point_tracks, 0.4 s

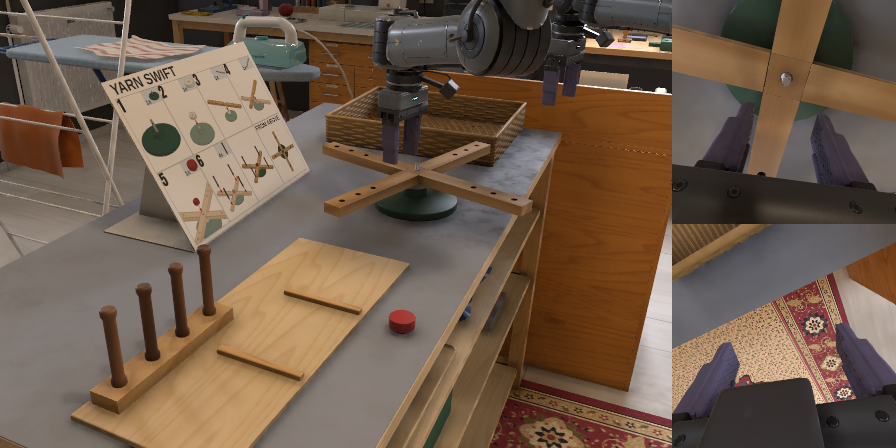R 491 -284 1472, 0 91 42, 65 -32 69, 94. L 121 -134 1259, -1 91 42, -65 32 -69, 54. Base. Camera 503, 0 -91 -42
0: (566.4, 38.2, 1.421)
1: (546.9, 98.9, 1.432)
2: (568.9, 89.4, 1.511)
10: (402.8, 88.4, 1.208)
11: (387.8, 156.5, 1.233)
12: (410.7, 146.9, 1.285)
base: (0.000, 0.000, 0.000)

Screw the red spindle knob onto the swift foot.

0: (566.8, 38.6, 1.420)
1: (547.4, 99.3, 1.432)
2: (569.3, 89.8, 1.510)
10: (403.9, 98.0, 1.113)
11: (395.3, 173.1, 1.132)
12: (406.0, 159.4, 1.195)
